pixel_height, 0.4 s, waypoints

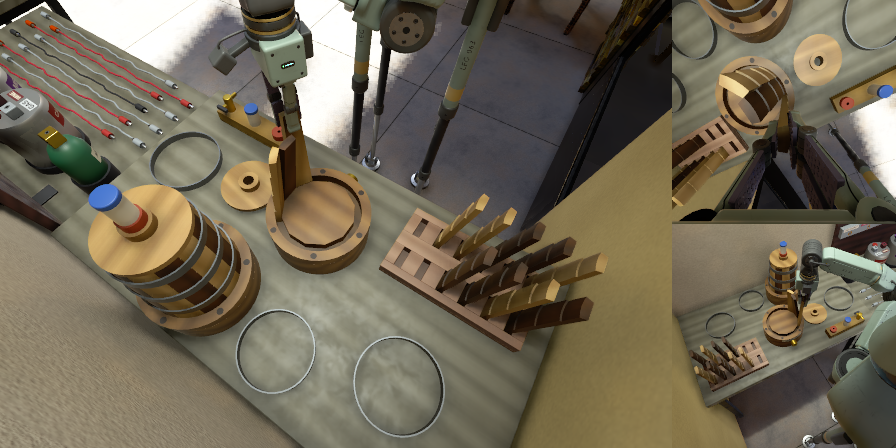R -79 397 395, 2 100 -4, -44 5 89, 11. Base. Camera 652, -1 89 45, 100 1 0

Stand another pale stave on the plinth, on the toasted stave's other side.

R294128244510500505489 B500500500
